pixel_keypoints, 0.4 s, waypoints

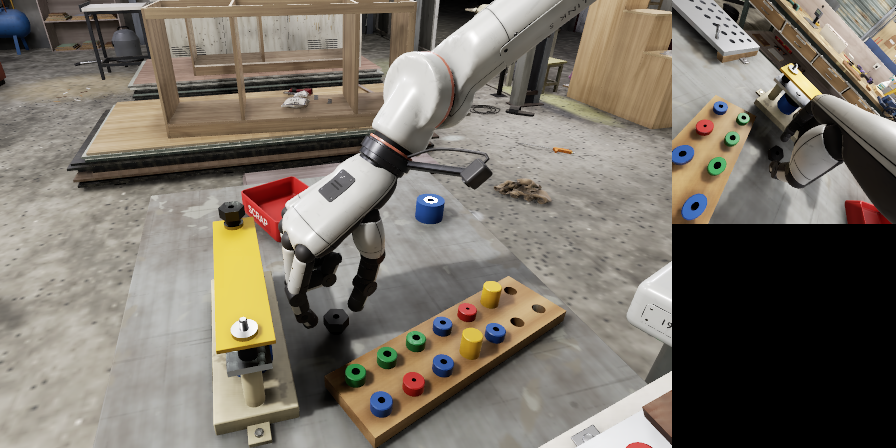R -4 108 583, 0 85 52, -90 23 -38, 26, tips 21 33 176, 22 99 178, 9 61 103, -14 57 90, -30 56 83. Base. Camera 1284, -1 -86 -52

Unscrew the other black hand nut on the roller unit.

R451344426474487419440487449t500500500i500499500m500500502r499500503l500500501 B500500500
